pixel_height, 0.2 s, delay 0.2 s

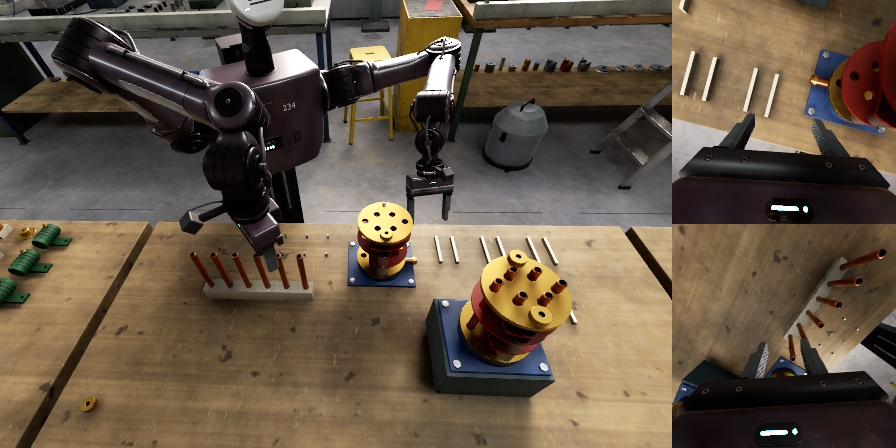R -153 485 360, 0 100 0, -59 0 81, 46. L 224 648 595, 5 92 -39, -99 0 -12, 82. Base. Camera 736, -3 75 67, 100 4 0

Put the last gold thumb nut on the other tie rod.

R227297213499465500500 L427216088500500500500 B500500500
